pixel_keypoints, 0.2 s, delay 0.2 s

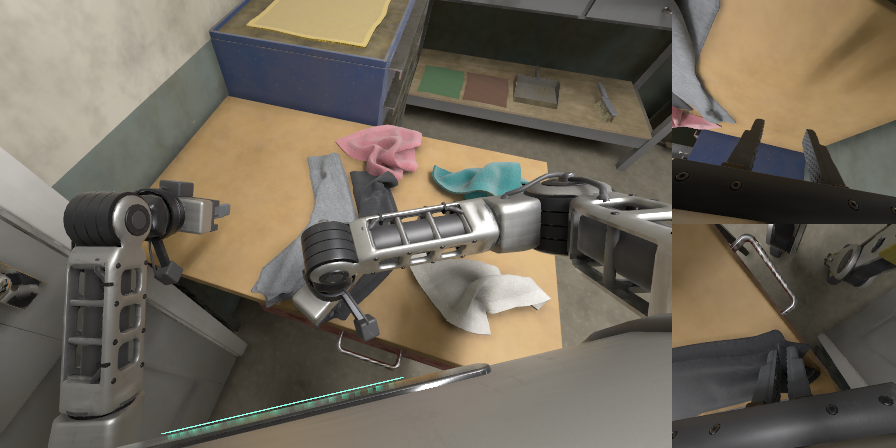R -8 146 529, 0 54 84, -67 63 -40, 9. L -227 -29 534, 10 -12 99, -99 -13 9, 46. Base. Head -12 57. Camera 1340, 0 -54 -84

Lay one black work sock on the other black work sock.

R495580502500613498491627502 L329483500 B500500500 E501500
